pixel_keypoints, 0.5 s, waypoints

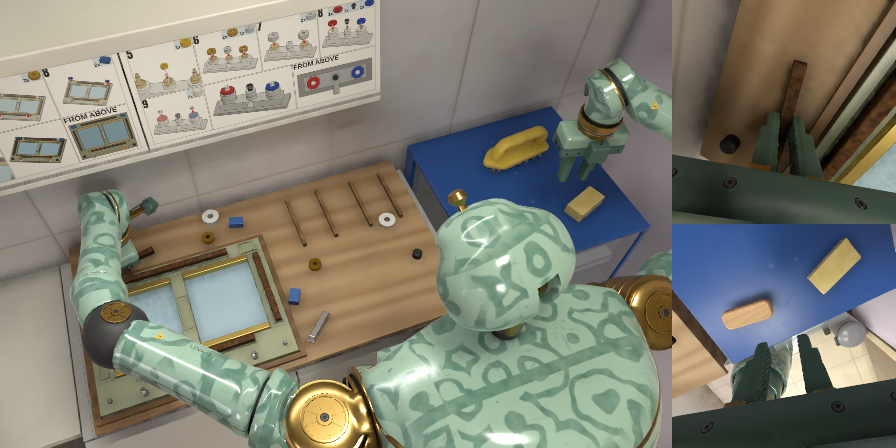R 443 -95 1164, -1 59 81, 99 -8 7, 28. L -427 73 1257, -12 44 89, 52 79 -32, 12. Base. Camera 1938, 1 -59 -81

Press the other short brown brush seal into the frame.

R756355500 L275514463290561467284545466 B500500500
